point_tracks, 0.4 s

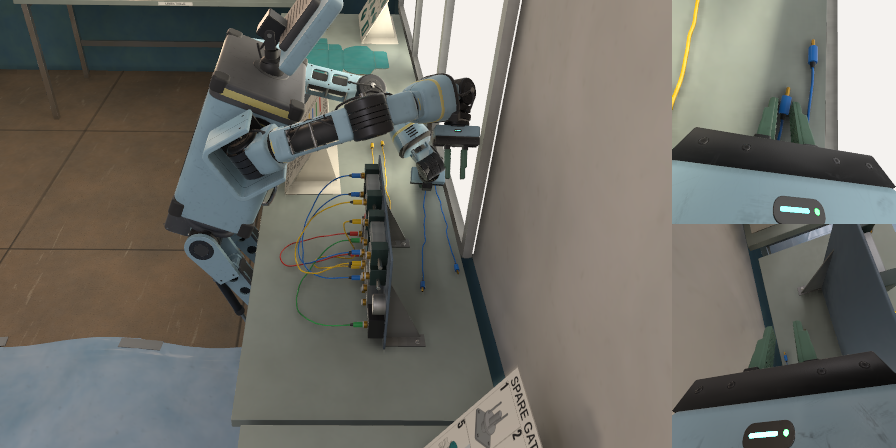R 302 -126 1589, -4 100 -4, -100 -4 3, 26. L 310 -137 2175, 6 22 97, 99 7 -8, 18. Base. Camera 1218, 1 -80 -61
0: (455.6, 126.3, 1.594)
1: (463.2, 173.6, 1.589)
2: (444.9, 172.9, 1.590)
10: (427.2, 173.4, 2.058)
11: (429.7, 183.9, 2.174)
12: (418.8, 183.2, 2.177)
base: (0.000, 0.000, 0.000)

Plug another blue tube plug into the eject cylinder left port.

0: (455.8, 126.3, 1.594)
1: (463.4, 173.6, 1.589)
2: (445.1, 173.0, 1.590)
10: (427.4, 172.7, 2.057)
11: (427.3, 183.1, 2.173)
12: (421.5, 182.7, 2.175)
